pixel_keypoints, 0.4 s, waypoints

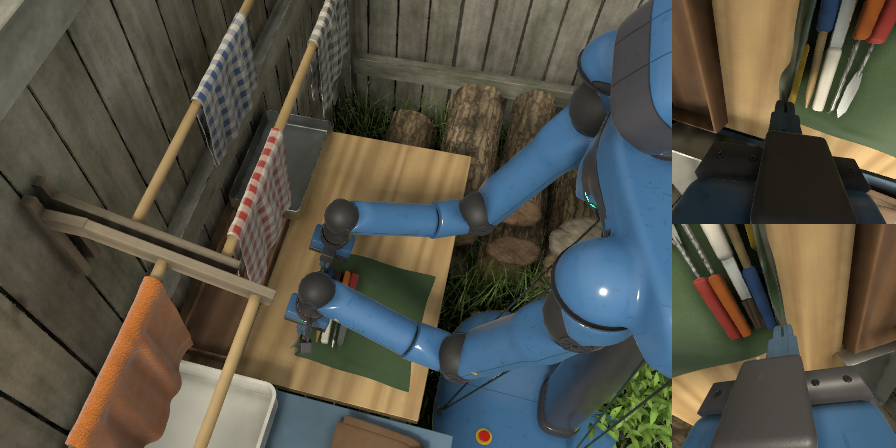R -25 89 1556, -16 47 87, -95 -33 0, 2. L -75 239 1465, -16 47 87, 95 32 0, 2. Base. Camera 1423, -5 -53 -85

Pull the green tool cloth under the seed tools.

R515524490502555490497551489 L492630489481655490475652489 B500500500
